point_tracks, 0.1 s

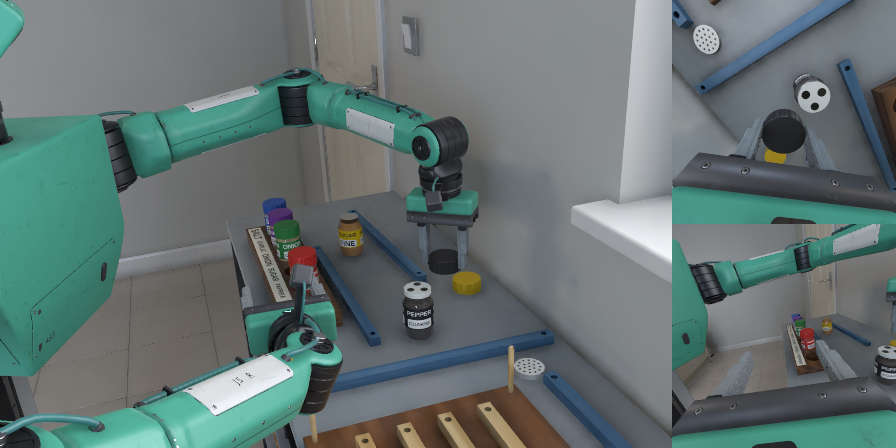R -78 95 940, -21 -35 91, 97 -15 16, 84. L 186 59 1140, 10 91 39, -90 -8 43, 52. Base. Camera 639, -9 -92 -38
0: (292.3, 332.5, 0.830)
1: (243.0, 296.2, 0.931)
2: (315.7, 283.7, 0.948)
10: (440.7, 192.5, 1.093)
11: (423.3, 255.3, 1.155)
12: (464.1, 259.9, 1.124)
base: (0.000, 0.000, 0.000)

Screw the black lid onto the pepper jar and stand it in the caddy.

0: (292.2, 332.5, 0.830)
1: (243.0, 296.2, 0.931)
2: (315.6, 283.7, 0.948)
10: (418.0, 192.8, 1.098)
11: (403.2, 258.2, 1.150)
12: (439.7, 257.5, 1.139)
